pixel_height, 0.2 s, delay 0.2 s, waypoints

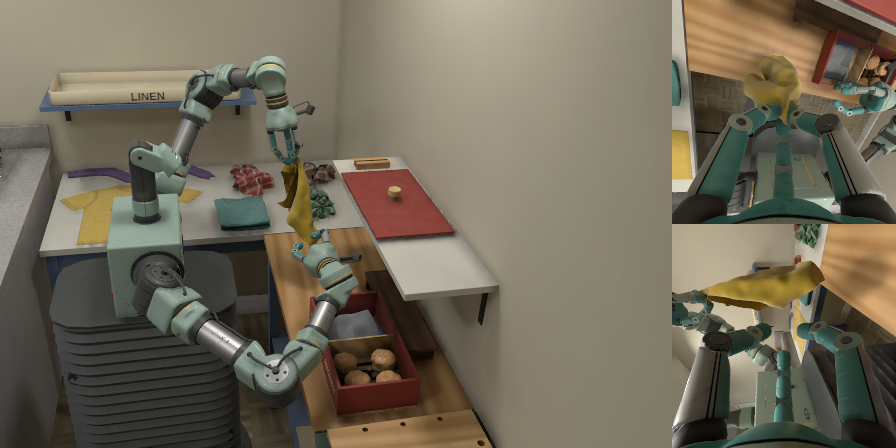R -32 907 1514, -32 14 94, -43 86 -28, 34, tips 0 -25 146, 22 13 146, -22 12 146. L -97 739 1700, 23 97 -9, 81 -24 -54, 2, tips 0 7 147, 9 -6 148, -8 -6 149. Base. Camera 1156, 2 49 87, 100 -4 0

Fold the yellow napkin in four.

R309242248502499500499t500500500i500500500m500500500 L287155429499481500516t500480489i474516481m526516480 B500501500
